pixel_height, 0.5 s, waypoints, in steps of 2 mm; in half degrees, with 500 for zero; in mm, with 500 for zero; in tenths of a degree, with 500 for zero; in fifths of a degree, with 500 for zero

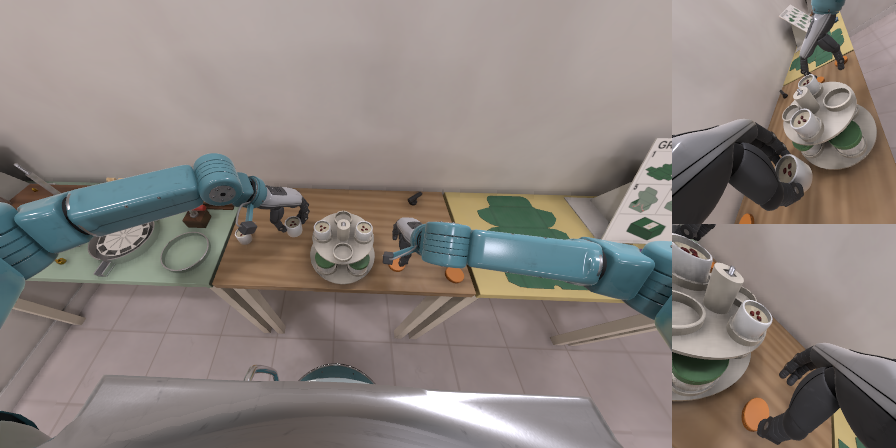R 166 506 298, 0 100 0, 3 0 100, 62, tips 15 8 125, 22 85 126, 4 85 125. L -112 460 346, 0 100 0, -79 0 -62, 34, tips 15 -23 124, 21 -72 125, 4 -71 124. Base. Head 2 53. Camera 1373, 0 80 60, 100 0 0

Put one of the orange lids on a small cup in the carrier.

R398257410500501500501t500500500i500500500m500500500 L329199482500523500485t503475492i499520495m500507498
